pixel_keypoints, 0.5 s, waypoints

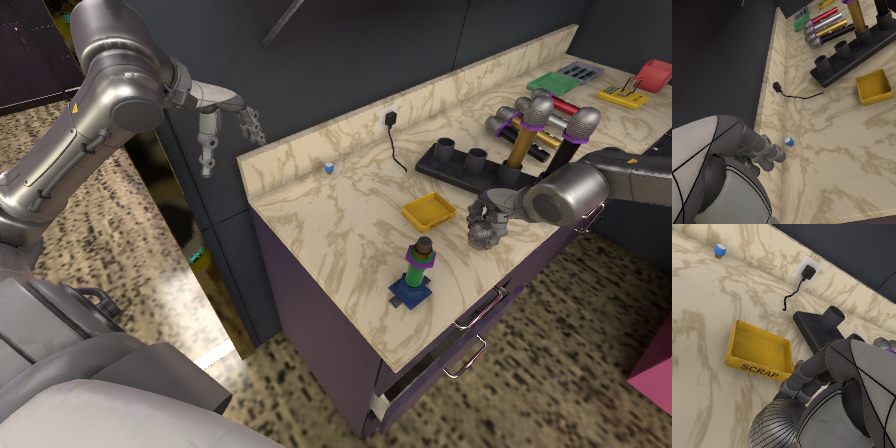R 319 21 719, 0 69 73, -12 -72 68, 45, tips 14 21 134, 25 81 135, 7 83 136, -11 76 132. L -179 -123 580, 0 68 73, -52 62 -58, 104, tips 9 10 133, 25 -112 135, 6 -113 135, -11 -113 131. Base. Camera 639, 0 -68 -73

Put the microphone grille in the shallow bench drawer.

R660480582647546582637522564t500531491i498481496m500487497r500501500 L381295500 B500500500
